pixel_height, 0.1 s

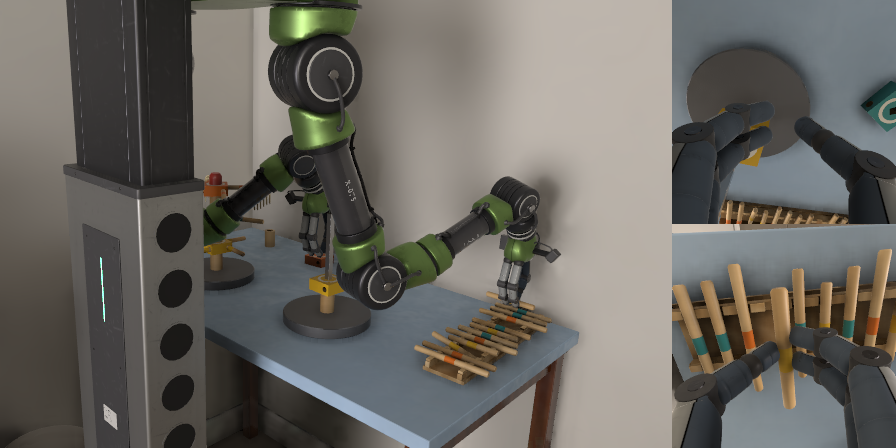R 402 490 1259, -4 100 -5, -64 -7 -76, 6, tips 0 -11 143, 12 12 145, -12 12 145. L -21 435 1391, 6 100 -2, 54 -1 84, 17, tips 0 17 146, 12 -16 147, -12 -16 147. Base. Camera 582, 1 26 97, 100 -4 0

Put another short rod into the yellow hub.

R517296108499500501494t500518492i500485494m500484493 L345237165526505496501t500500500i500500500m500500500
